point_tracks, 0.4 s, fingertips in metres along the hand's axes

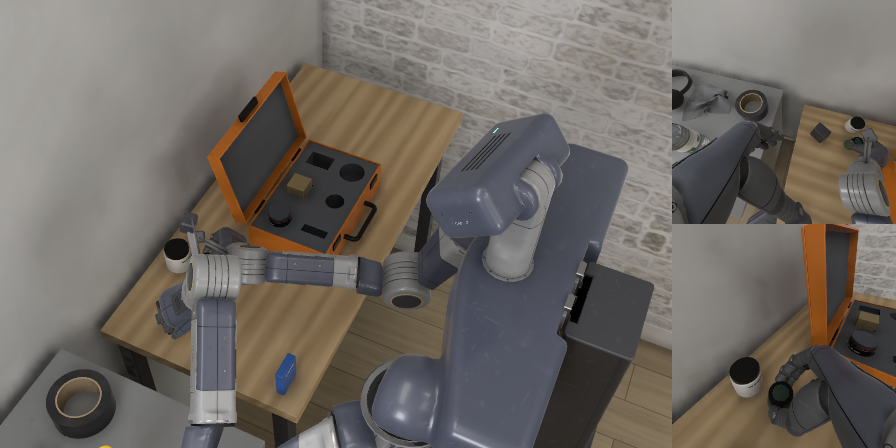R -271 75 1796, -56 45 70, 18 -76 63, 29, tips 15 23 124, 24 67 125, 7 68 125, -10 41 57, -21 40 52. L -226 128 1430, 27 12 96, 91 -36 -21, 96, tips 15 12 123, 21 -106 124, 4 -106 125, -13 -107 122, -28 -104 102. Base. Camera 2324, 1 -64 -77
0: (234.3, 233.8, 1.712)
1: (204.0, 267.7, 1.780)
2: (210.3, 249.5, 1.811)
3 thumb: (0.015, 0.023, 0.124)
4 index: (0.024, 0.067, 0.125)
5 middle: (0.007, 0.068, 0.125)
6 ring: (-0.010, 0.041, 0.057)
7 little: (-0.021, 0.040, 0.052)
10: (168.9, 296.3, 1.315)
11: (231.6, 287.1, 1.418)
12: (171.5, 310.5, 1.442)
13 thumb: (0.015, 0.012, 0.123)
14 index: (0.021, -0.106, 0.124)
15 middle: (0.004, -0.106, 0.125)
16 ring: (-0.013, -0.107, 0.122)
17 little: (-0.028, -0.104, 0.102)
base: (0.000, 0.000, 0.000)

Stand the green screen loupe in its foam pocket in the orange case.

0: (236.2, 229.6, 1.705)
1: (206.7, 260.8, 1.778)
2: (211.2, 248.0, 1.800)
3 thumb: (0.016, 0.042, 0.119)
4 index: (0.022, 0.057, 0.123)
5 middle: (0.006, 0.059, 0.122)
6 ring: (-0.010, 0.044, 0.056)
7 little: (-0.021, 0.041, 0.051)
10: (168.9, 296.2, 1.315)
11: (231.6, 287.1, 1.418)
12: (171.4, 310.5, 1.442)
